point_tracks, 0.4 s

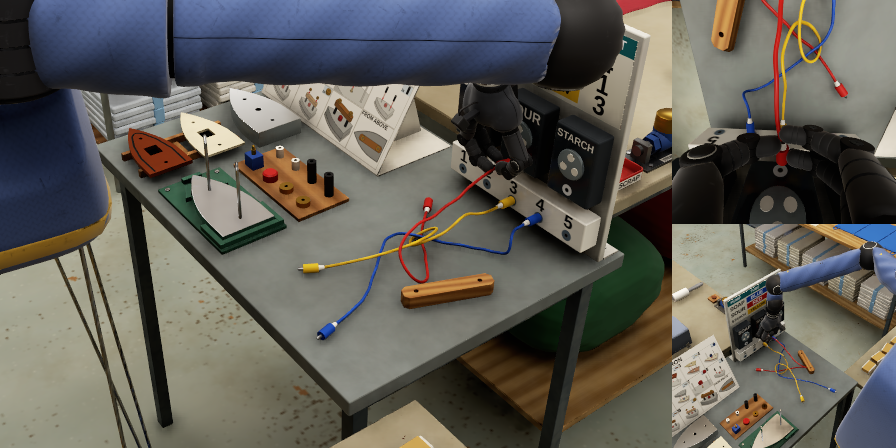R 275 -96 1615, 16 73 67, -57 -48 66, 1, tips 0 -15 159, 15 4 159, -15 14 160. Camera 1827, 0 -81 -59
0: (492.1, 110.6, 1.535)
1: (499.4, 169.9, 1.608)
2: (491.0, 164.4, 1.622)
3: (0.000, -0.015, 0.159)
4: (0.015, 0.004, 0.159)
5: (-0.015, 0.014, 0.160)

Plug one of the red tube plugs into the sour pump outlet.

0: (492.2, 110.7, 1.534)
1: (499.2, 169.8, 1.608)
2: (491.2, 164.6, 1.621)
3: (0.000, 0.002, 0.149)
4: (0.015, -0.006, 0.152)
5: (-0.015, -0.001, 0.153)
